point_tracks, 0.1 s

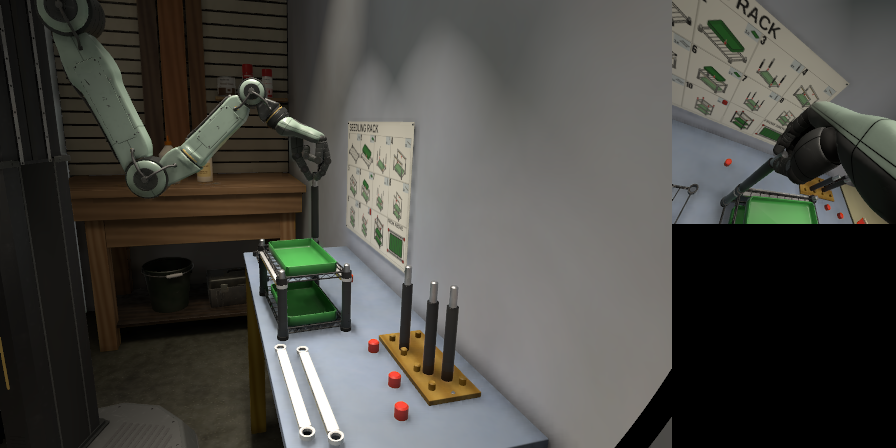R -61 -137 1182, 14 96 24, 99 -13 -2, 2, tips 20 45 148, 30 67 150, 8 64 150, -14 51 68. Base. Camera 476, 2 -97 -23
0: (306.0, 129.0, 1.154)
1: (308.7, 173.8, 1.182)
2: (316.6, 172.7, 1.182)
3: (0.020, 0.045, 0.148)
4: (0.030, 0.067, 0.150)
5: (0.008, 0.064, 0.150)
6: (-0.014, 0.051, 0.068)
base: (0.000, 0.000, 0.000)

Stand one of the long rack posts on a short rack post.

0: (306.3, 132.9, 1.156)
1: (309.2, 177.5, 1.184)
2: (316.4, 176.5, 1.184)
3: (0.021, 0.058, 0.143)
4: (0.028, 0.058, 0.147)
5: (0.008, 0.061, 0.148)
